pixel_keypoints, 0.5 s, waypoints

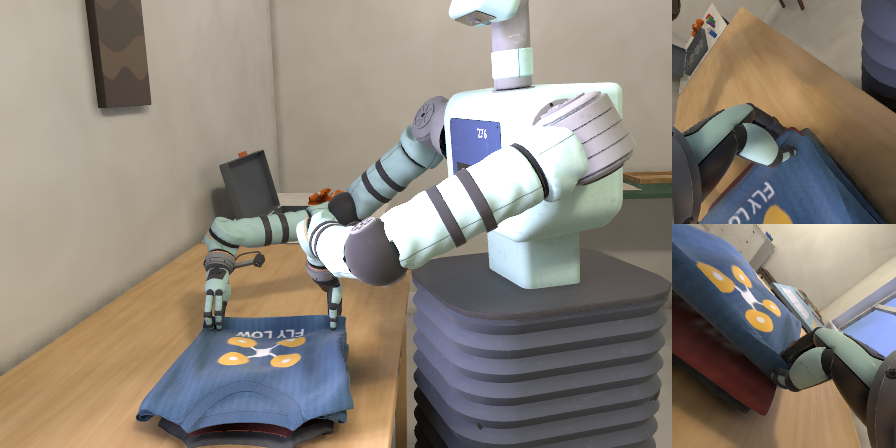R -236 201 1177, 1 100 -3, -9 -2 -100, 3, tips 14 34 103, 17 49 105, 3 50 105. L -4 198 1156, 2 100 -3, -9 -3 -100, 3, tips 12 -33 103, 18 -48 105, 5 -49 105. Base. Camera 517, -3 -97 -22

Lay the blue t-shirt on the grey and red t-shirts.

R384562511385649507383651512t504529483i499478489m501489495 L497560510497651513497650507t505469482i499522489m500511495 B500500500
